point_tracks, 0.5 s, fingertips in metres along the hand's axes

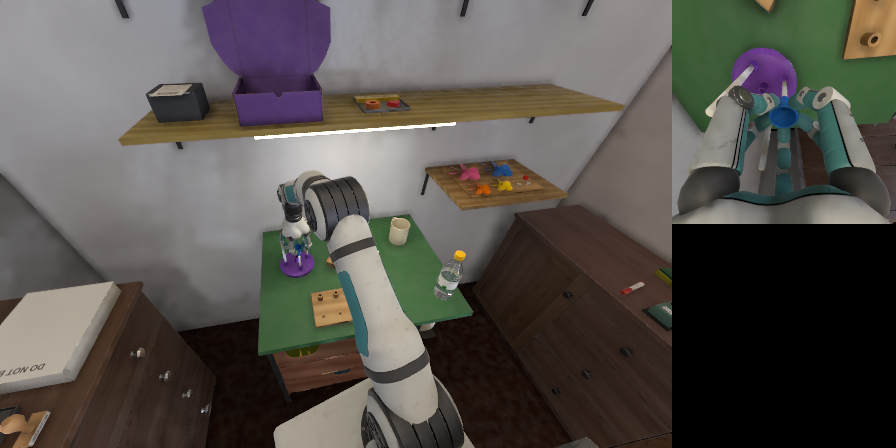R -149 90 988, 0 75 66, -74 44 -51, 31, tips 0 -23 146, 21 -7 145, 13 19 145, -15 20 146, -22 -7 146. Base. Camera 1669, 0 -76 -66
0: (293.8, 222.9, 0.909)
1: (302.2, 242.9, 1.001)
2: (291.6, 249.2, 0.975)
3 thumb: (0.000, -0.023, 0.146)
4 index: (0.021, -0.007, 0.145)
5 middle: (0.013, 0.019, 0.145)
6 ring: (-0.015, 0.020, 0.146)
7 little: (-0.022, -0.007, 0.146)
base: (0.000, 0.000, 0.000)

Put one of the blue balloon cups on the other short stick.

0: (293.7, 223.2, 0.911)
1: (300.7, 244.1, 0.998)
2: (293.2, 248.6, 0.980)
3 thumb: (0.000, -0.011, 0.140)
4 index: (0.010, -0.003, 0.139)
5 middle: (0.008, 0.007, 0.139)
6 ring: (-0.008, 0.004, 0.138)
7 little: (-0.008, -0.001, 0.138)
